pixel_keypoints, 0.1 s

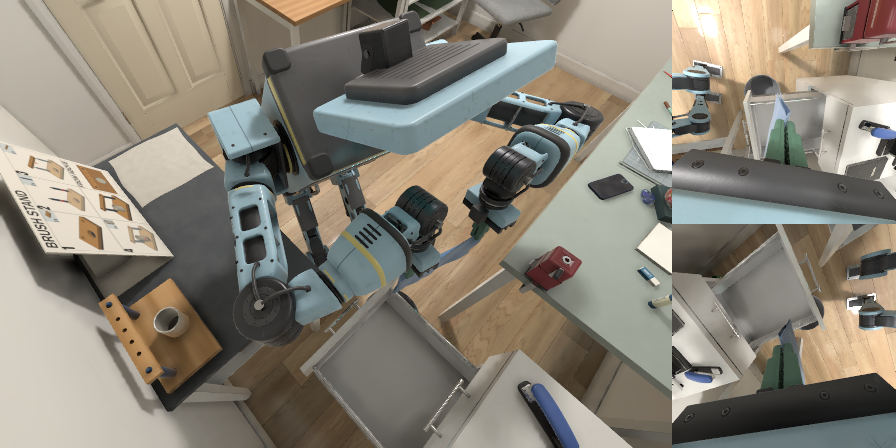R 164 109 706, 7 64 77, -47 -66 59, 2. L 352 23 763, 6 63 77, 47 66 -58, 3. Base. Camera 1567, 3 -49 -87

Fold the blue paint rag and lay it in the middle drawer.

R577523500572572503568566497 L655463500644519497635507503 B500500500
